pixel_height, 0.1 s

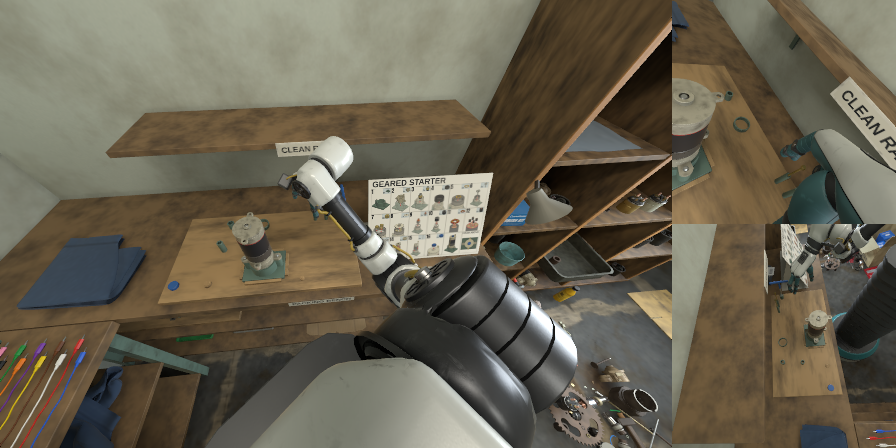R -89 461 471, -3 100 -2, -59 0 81, 91, tips 15 -7 124, 23 96 127, 6 101 125, -10 40 66, -21 39 60. Base. Head -43 49. Camera 725, 0 76 65, 100 0 0

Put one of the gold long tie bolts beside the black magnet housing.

R304202266500500500501t500500500i500505498m500501500r500500500l500500500 B500492475
